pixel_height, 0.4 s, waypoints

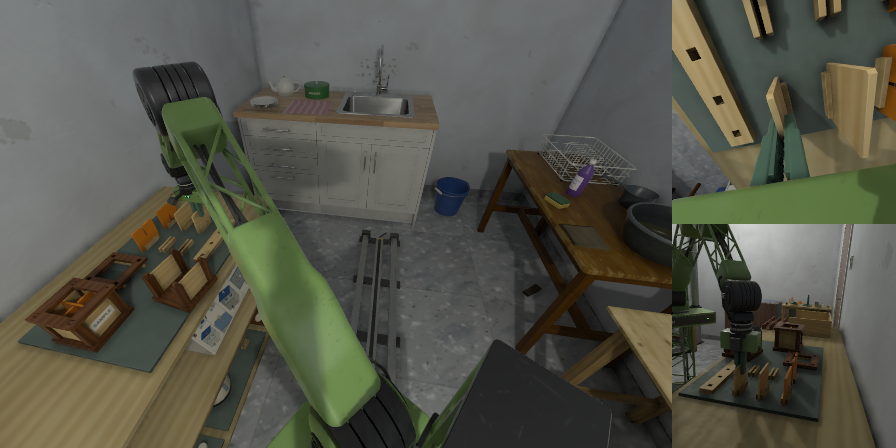R -543 701 877, 0 100 0, -98 0 19, 5. Base. Camera 767, 0 64 76, 100 0 0

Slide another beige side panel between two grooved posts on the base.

R194207122500508499495 B500500500
